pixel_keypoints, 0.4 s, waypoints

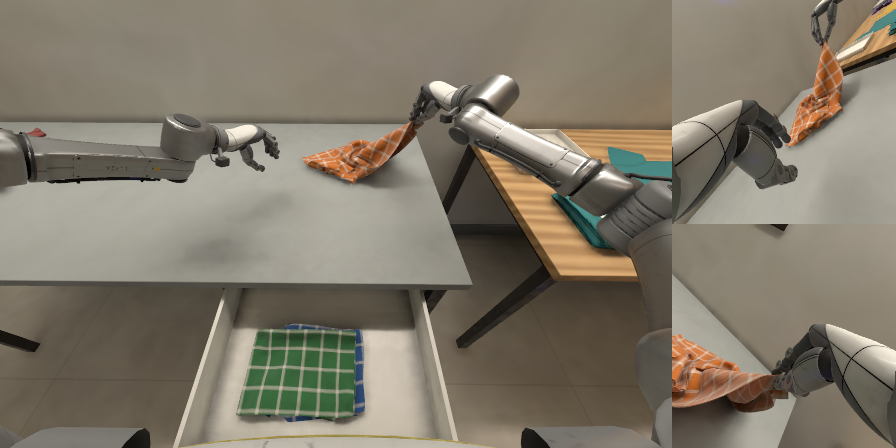R 236 -313 738, -20 22 95, -35 -93 14, 0, tips 17 41 136, 26 55 136, 6 54 137, -11 51 131. L -199 -184 730, 23 39 89, -58 79 -20, 37, tips 14 -24 134, 25 -77 135, 6 -77 135, -11 -78 131. Base. Head 0 49. Camera 1363, 0 -66 -75

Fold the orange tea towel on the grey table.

R621282400592339415588324415t503523491i496488495m500493496r500500500 L408360500424417499438392501t500500500i501499500r500500500 B500500500 E500500
